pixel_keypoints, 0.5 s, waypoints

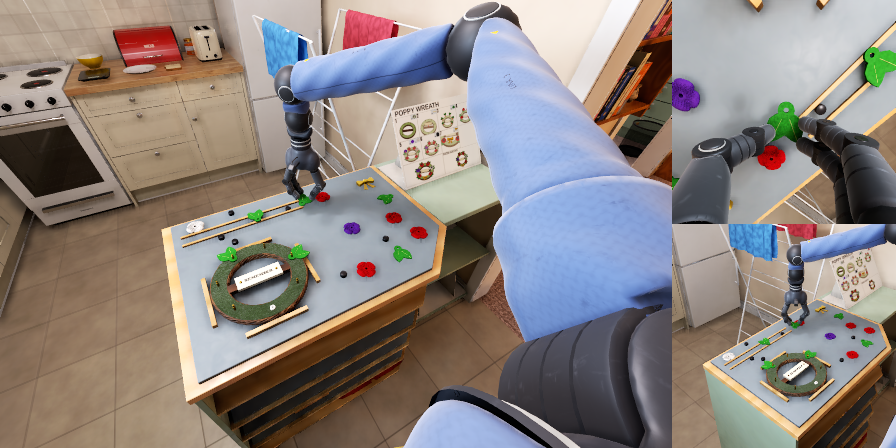R -102 -104 987, 0 72 69, -93 -26 27, 28, tips 0 -23 177, 15 28 179, -15 28 179. Base. Camera 682, 0 -73 -68

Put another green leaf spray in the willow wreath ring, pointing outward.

R432438401444486414433485402t500513495i500488497m500489497 B500500500
